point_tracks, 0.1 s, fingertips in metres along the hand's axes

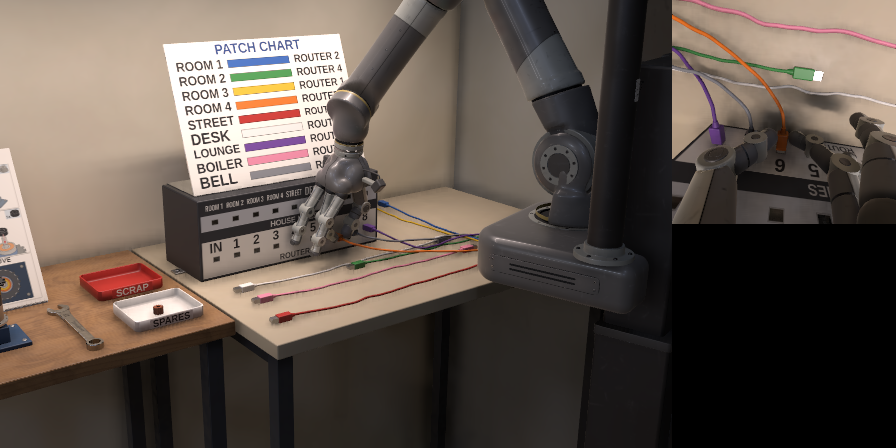R 8 16 1810, -9 90 42, -73 22 -64, 14, tips 0 -21 175, 30 94 176, 0 16 177, -30 95 176. Base. Camera 604, 0 -96 -29
0: (344.3, 177.9, 1.760)
1: (344.6, 228.6, 1.821)
2: (332.9, 232.3, 1.800)
3 thumb: (0.000, -0.021, 0.175)
4 index: (0.030, 0.094, 0.176)
5 middle: (0.000, 0.016, 0.177)
6 ring: (-0.030, 0.095, 0.176)
base: (0.000, 0.000, 0.000)

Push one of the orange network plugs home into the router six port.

0: (351.5, 181.4, 1.749)
1: (348.6, 232.4, 1.809)
2: (336.8, 235.1, 1.789)
4 index: (0.030, 0.109, 0.167)
5 middle: (0.000, 0.015, 0.177)
6 ring: (-0.030, 0.110, 0.166)
